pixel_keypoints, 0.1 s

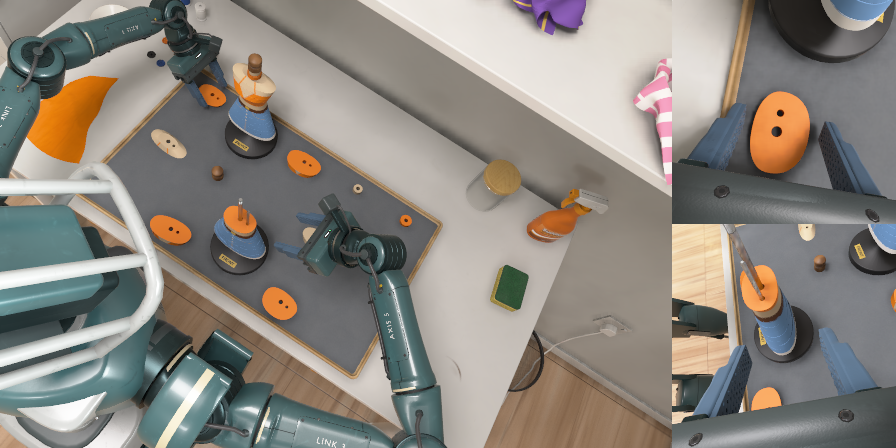R -79 16 903, -72 -15 68, 53 -74 40, 61. L -302 -323 1199, 25 59 76, -54 74 -40, 66. Base. Camera 1074, 18 -36 -92

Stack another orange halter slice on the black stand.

R503529500444537500468487500 L353243509365322509387289508
